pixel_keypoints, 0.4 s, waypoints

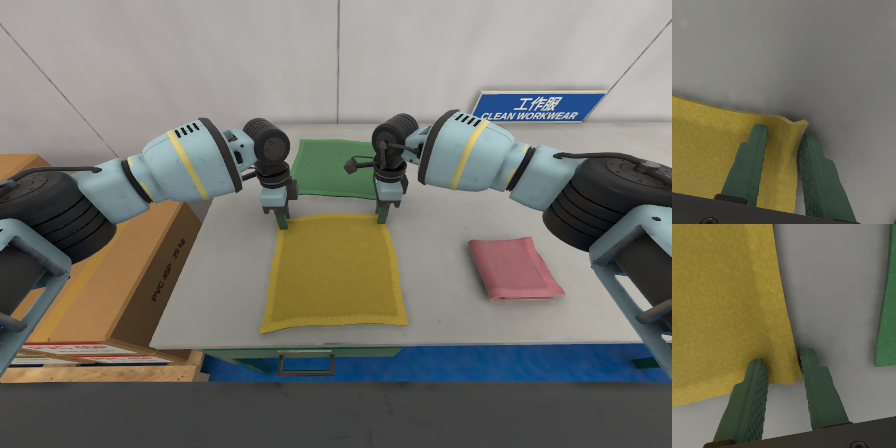R 116 -24 592, 0 69 72, 0 -72 69, 26. L -131 -10 581, 0 69 72, -2 -72 69, 26. Base. Head 0 52. Camera 1266, 0 -62 -79

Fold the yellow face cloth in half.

R550427504545495501542481494 L439435505449487495447503502 B500500500
